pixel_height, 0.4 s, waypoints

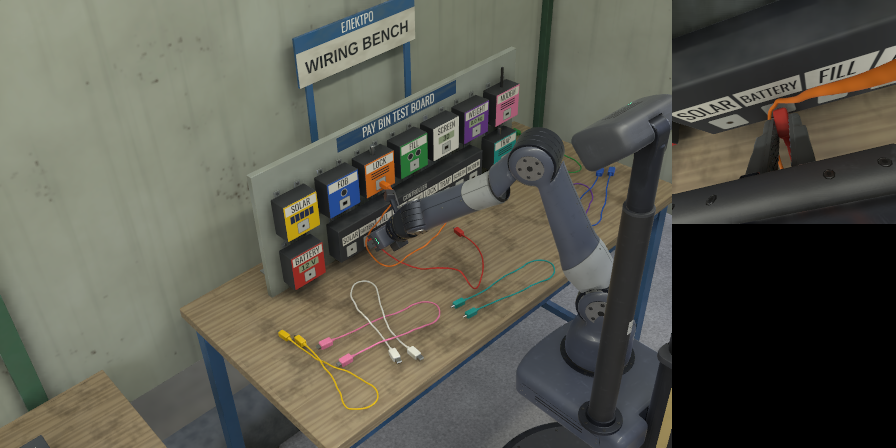R 2 1182 1546, -45 71 54, 77 -1 64, 14. Base. Camera 1242, -5 58 81, 100 8 0

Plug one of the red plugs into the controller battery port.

R371239061502500503486 B500500500
